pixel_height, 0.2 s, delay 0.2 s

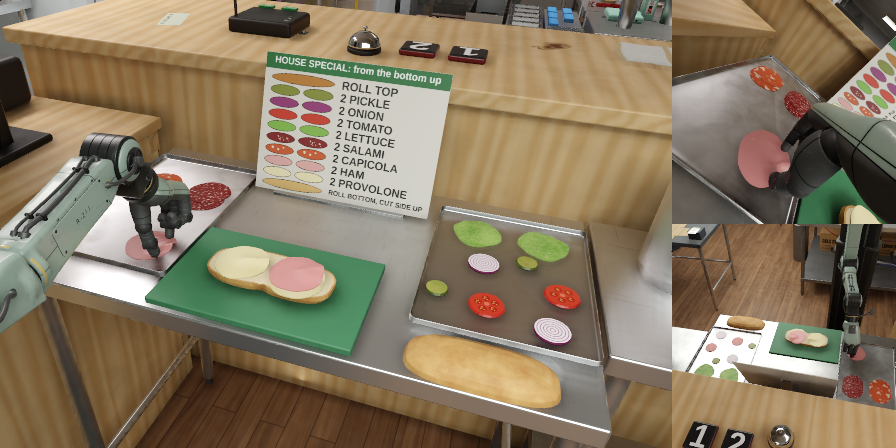R -310 586 834, 0 100 0, 22 0 98, 25, tips 18 24 149, 20 84 150, 8 52 89, -13 48 80. Base. Camera 609, 2 54 84, 100 -4 0

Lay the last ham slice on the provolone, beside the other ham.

R161241016500500500483t501502500i501489500m499500500r500500499
